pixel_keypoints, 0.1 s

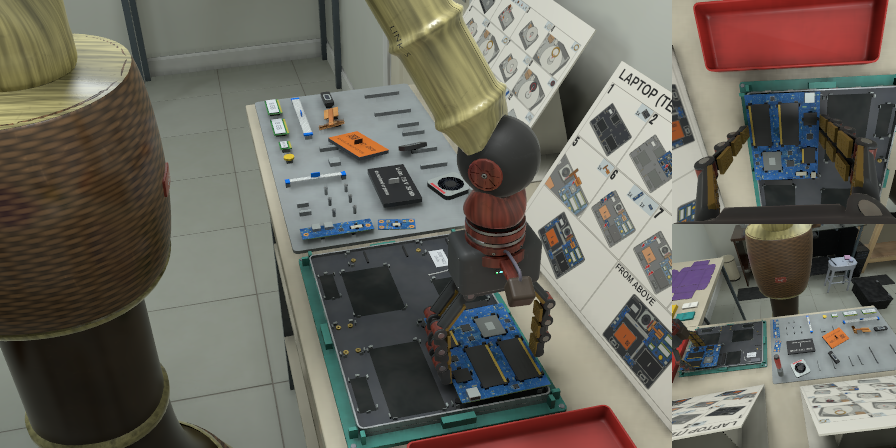R 186 159 908, 8 82 57, -98 18 -11, 107. Camera 1539, -5 -83 -56

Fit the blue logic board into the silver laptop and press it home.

R655576501696677501604706502
